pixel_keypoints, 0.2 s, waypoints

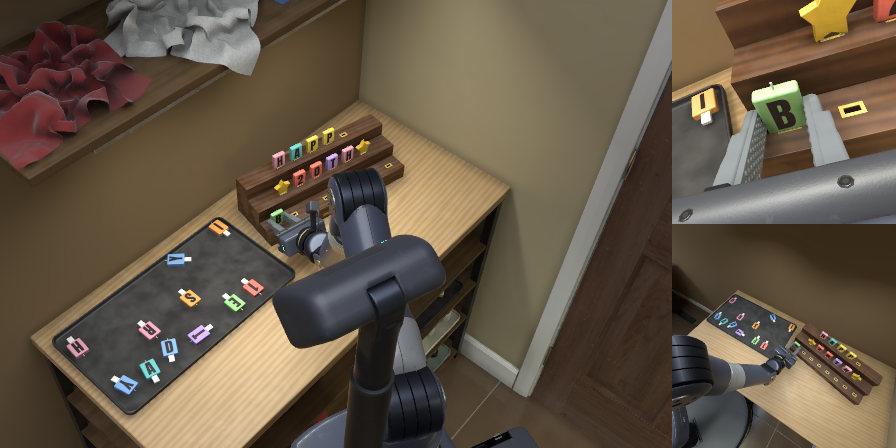R -135 -7 1882, -58 -34 74, 80 -44 42, 32. Base. Camera 1461, 4 -67 -74

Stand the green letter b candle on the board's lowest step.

R470522500432504499454486502
